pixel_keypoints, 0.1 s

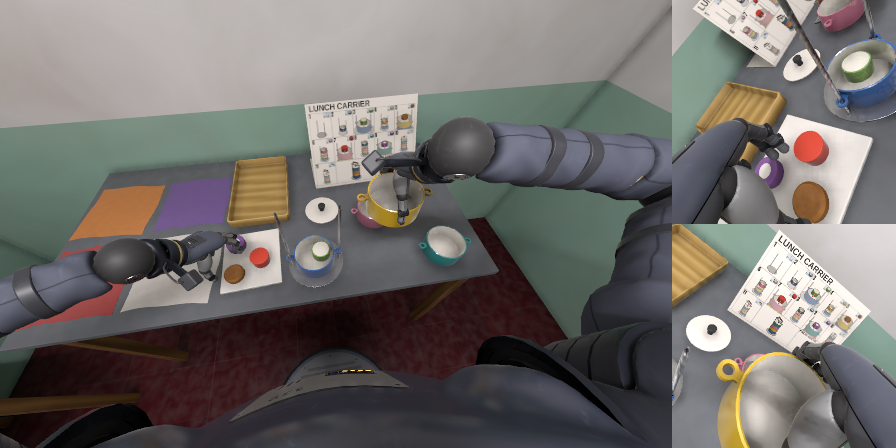R 125 -62 495, 0 58 82, -12 -81 57, 96, tips 15 -20 118, 21 113 119, 4 112 122, -13 109 121, -28 105 102. L -282 99 572, 1 58 81, -40 75 -53, 72, tips 15 -4 125, 23 -90 125, 6 -91 125, -10 -40 66, -21 -39 60. Base. Head -9 54. Camera 657, 0 -58 -81

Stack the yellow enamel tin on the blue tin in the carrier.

R559362423554473434540414442t497509502i499487505m501492502r501492502l500500501 L360513516372572517393531510t500500500i500501500r500500500l500500500 B500500500 E500499
